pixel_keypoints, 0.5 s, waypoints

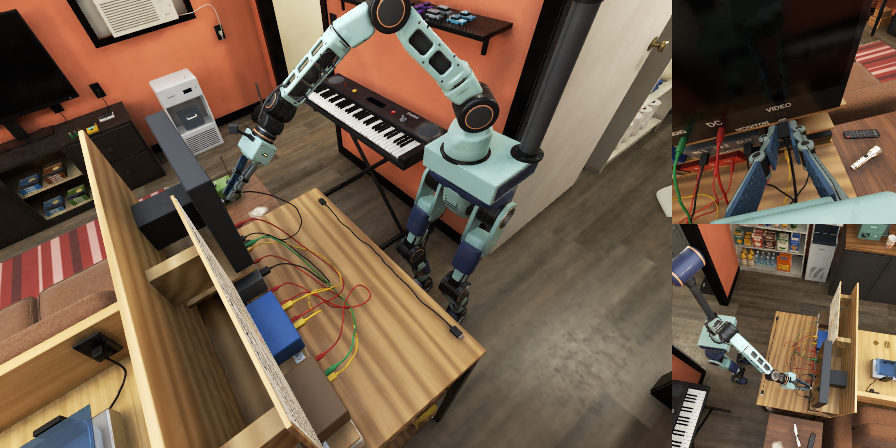R -306 -94 949, -55 80 23, -58 -57 59, 19. Base. Camera 889, -11 -66 -74

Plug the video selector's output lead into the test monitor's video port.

R411402495393457502391451491
